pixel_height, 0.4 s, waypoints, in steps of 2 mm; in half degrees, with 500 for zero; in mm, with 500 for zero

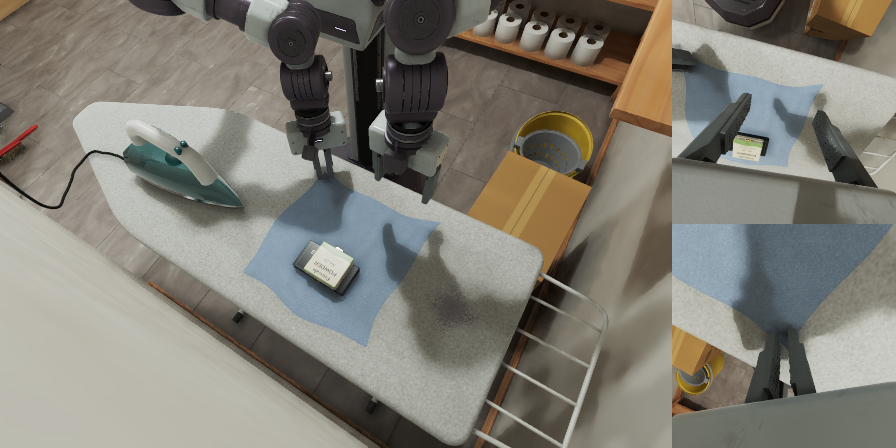R -86 689 485, 5 97 -23, -98 0 -20, 12. L 63 582 385, 0 100 0, 83 0 -56, 82. Camera 1567, -8 88 47, 100 9 0

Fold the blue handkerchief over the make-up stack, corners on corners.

R326180437500500500488 L402185492500500500500
